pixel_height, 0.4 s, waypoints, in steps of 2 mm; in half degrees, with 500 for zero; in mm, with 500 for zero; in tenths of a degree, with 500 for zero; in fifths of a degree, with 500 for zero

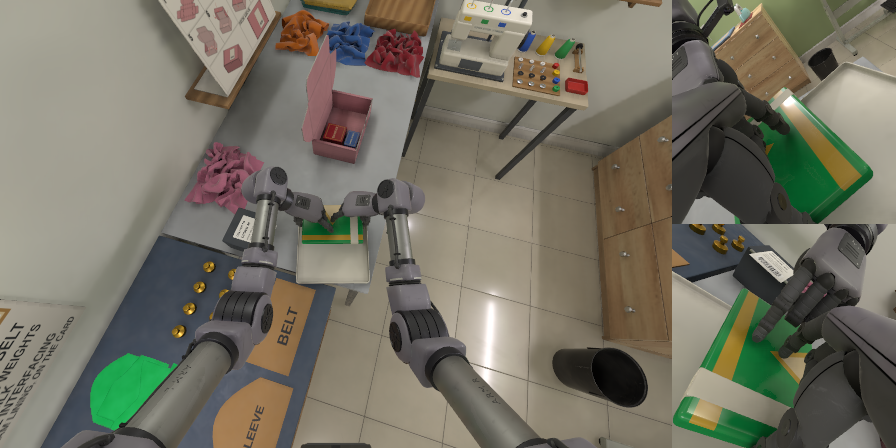R 40 780 316, -17 98 4, -97 -18 17, 60, tips 15 -5 124, 25 96 125, 5 44 74, -11 40 66, -27 38 60. L -62 780 298, 18 98 -3, -97 18 16, 60, tips 15 6 124, 25 -96 126, 5 -44 74, -11 -40 66, -27 -37 60. Base. Head 0 69. Camera 1654, 0 93 36, 100 0 0

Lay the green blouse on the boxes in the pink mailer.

R348221466497498506486t501510502i500500500m500499500r500500501l500500500 L314227465500500500484t500489501i500500500m500500500r500500501l500499500 B500500500 E499500
